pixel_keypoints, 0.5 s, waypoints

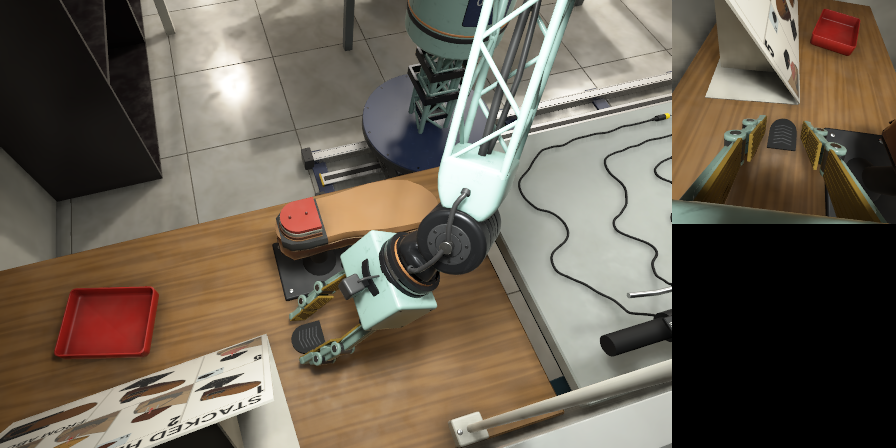R -45 186 764, -58 52 62, -28 -85 46, 64. Camera 1555, 1 -48 -88

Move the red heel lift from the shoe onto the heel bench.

R515609471479695471466617478
